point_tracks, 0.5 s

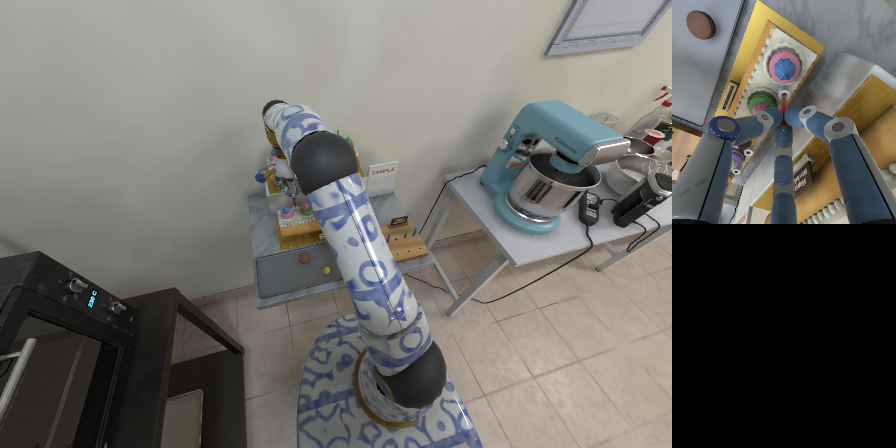R -136 -98 800, 1 63 77, -26 -75 61, 4, tips 0 -10 146, 8 5 147, -8 5 147. Base. Head -14 51. Camera 723, 0 -63 -78
0: (285.9, 160.8, 0.707)
1: (292.5, 194.5, 0.792)
2: (291.4, 189.5, 0.807)
3: (0.000, -0.010, 0.146)
4: (0.008, 0.005, 0.147)
5: (-0.008, 0.005, 0.147)
base: (0.000, 0.000, 0.000)
head: (-0.251, 0.892)

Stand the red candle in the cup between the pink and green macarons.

0: (286.1, 162.1, 0.710)
1: (292.5, 195.1, 0.797)
2: (291.5, 190.8, 0.809)
3: (0.000, -0.005, 0.144)
4: (0.002, 0.001, 0.143)
5: (-0.001, 0.000, 0.142)
head: (-0.248, 0.891)
